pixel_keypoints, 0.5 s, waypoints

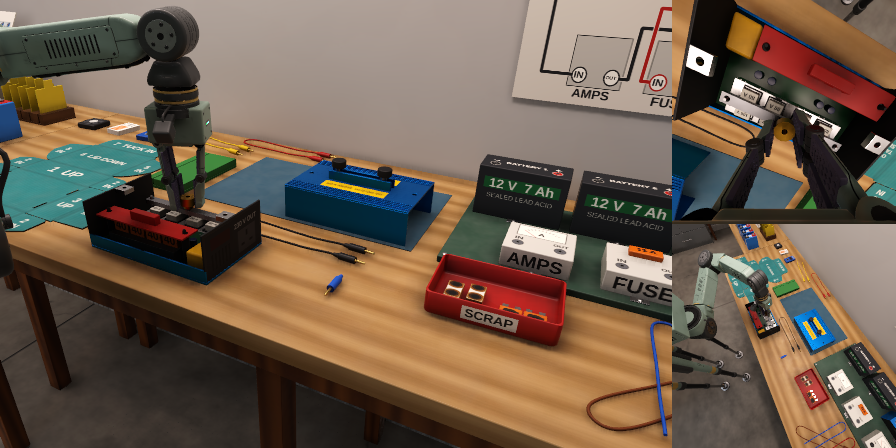R -238 -46 810, -3 89 45, -100 -3 0, 23. Base. Camera 1209, 3 -89 -45

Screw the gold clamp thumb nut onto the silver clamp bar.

R344347500353460489351453510 B500500500
